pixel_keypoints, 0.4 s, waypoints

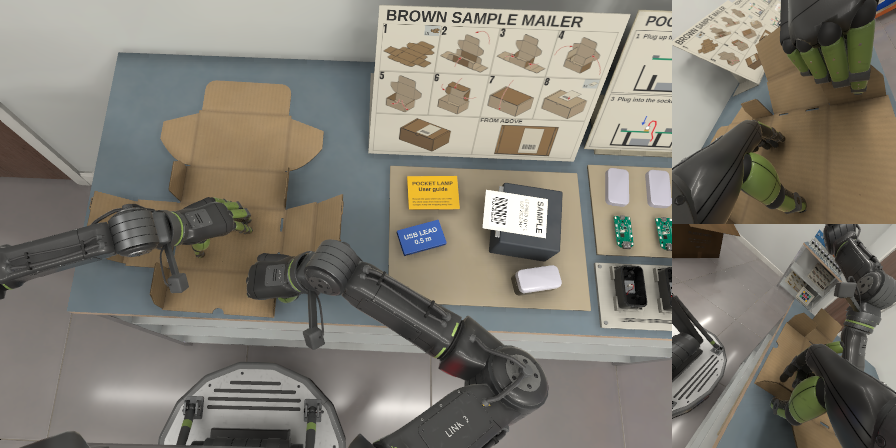R -110 130 968, 1 30 95, -100 -7 3, 14, tips 15 26 125, 15 67 125, 6 43 75, -10 40 66, -22 39 60. L -217 31 1039, 1 30 95, -85 50 -15, 85, tips 15 3 125, 21 -98 127, 4 -95 125, -12 -100 122, -28 -99 105. Base. Camera 1014, 0 -31 -95

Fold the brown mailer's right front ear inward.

R430585501447606501430604500t500503500i500498500m500500500r500500499l500500499 L373500511366545511410507509t500497501i500499500m500499501r500500500l501500500 B500500500
